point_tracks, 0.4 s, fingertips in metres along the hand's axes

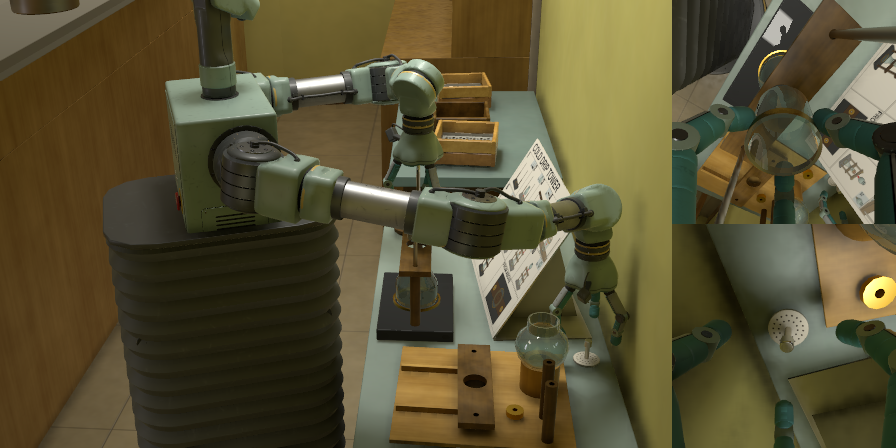R 465 188 1593, 10 90 42, -60 -28 75, 92, tips 0 -54 147, 47 27 147, -47 27 147. L 160 -43 1708, 4 90 43, 50 -39 78, 53, tips 0 34 146, 31 -16 146, -30 -17 146. Base. Camera 933, -4 -91 -42
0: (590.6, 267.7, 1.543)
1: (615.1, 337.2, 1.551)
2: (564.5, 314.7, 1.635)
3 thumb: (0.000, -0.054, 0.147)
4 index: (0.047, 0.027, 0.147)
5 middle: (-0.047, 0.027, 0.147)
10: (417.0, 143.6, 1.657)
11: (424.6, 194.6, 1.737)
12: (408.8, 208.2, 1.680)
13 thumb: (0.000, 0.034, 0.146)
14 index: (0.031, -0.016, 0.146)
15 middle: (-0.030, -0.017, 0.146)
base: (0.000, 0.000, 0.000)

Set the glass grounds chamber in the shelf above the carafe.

0: (590.7, 267.7, 1.543)
1: (606.8, 333.5, 1.564)
2: (572.2, 318.1, 1.622)
3 thumb: (0.000, -0.034, 0.147)
4 index: (0.029, 0.017, 0.147)
5 middle: (-0.030, 0.017, 0.147)
10: (416.1, 153.4, 1.665)
11: (422.1, 205.1, 1.739)
12: (409.5, 216.2, 1.694)
13 thumb: (0.000, 0.023, 0.142)
14 index: (0.014, -0.007, 0.140)
15 middle: (-0.014, -0.008, 0.140)
